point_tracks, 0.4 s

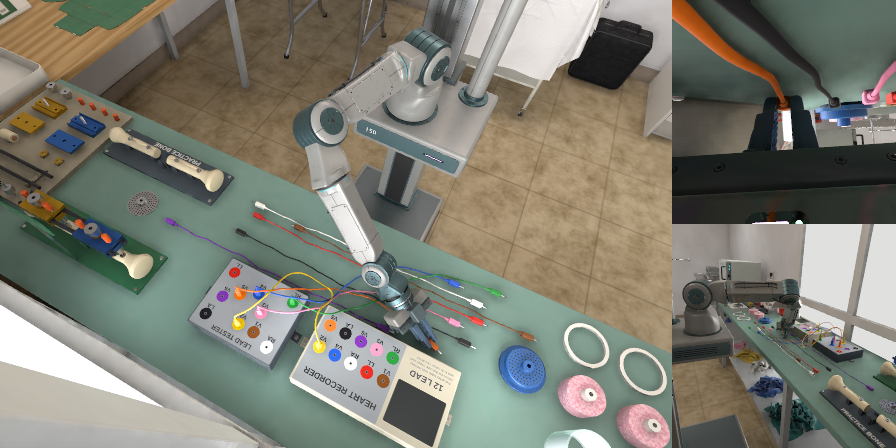R 228 285 941, 57 80 18, 71 -59 38, 12. Base. Camera 958, 5 -51 -86
0: (401.6, 301.6, 0.920)
1: (423.8, 343.6, 0.935)
2: (431.9, 334.5, 0.947)
base: (0.000, 0.000, 0.000)

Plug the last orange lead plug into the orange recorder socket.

0: (403.9, 297.1, 0.876)
1: (428.1, 337.6, 0.902)
2: (433.1, 331.4, 0.910)
base: (0.000, 0.000, 0.001)
